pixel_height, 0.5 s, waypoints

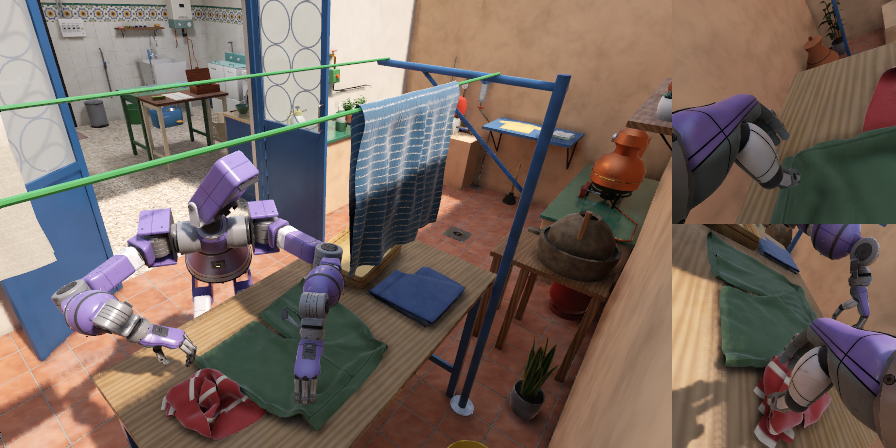R -414 886 756, 8 100 -2, 97 -7 24, 44, tips 15 17 125, 21 77 125, 4 77 125, -13 77 122. L -54 894 673, 0 100 -8, 6 8 99, 45, tips 15 -17 124, 21 -76 125, 4 -77 125, -13 -78 121. Base. Camera 995, 2 50 87, 100 -4 0

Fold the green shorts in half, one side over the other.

R191346084500457510501t500500500i500499500m500500500r500499500 L307403080509506500501t500499500i500501500m500501500r500501500 B500500500
